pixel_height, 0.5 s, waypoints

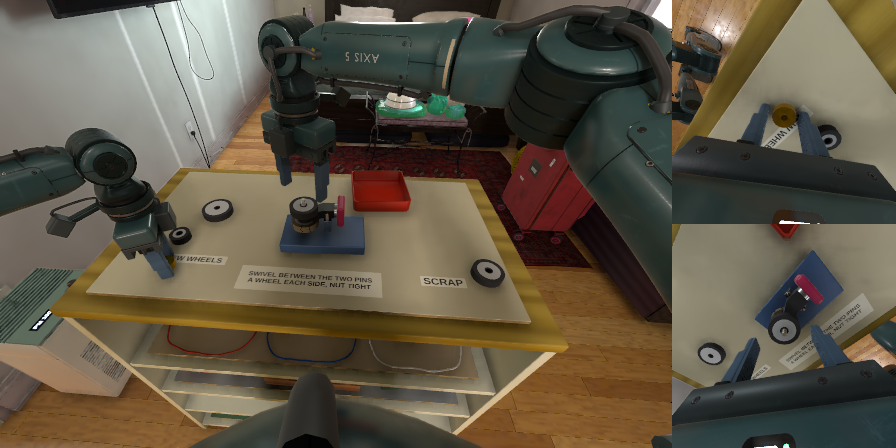R -58 280 410, 0 100 0, 80 0 -59, 72. L -306 389 329, -1 100 0, -40 0 92, 41. Base. Head -4 42. Camera 412, 0 67 74, 100 0 0

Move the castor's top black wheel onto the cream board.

R302191119500500500500 L162255037500501500503
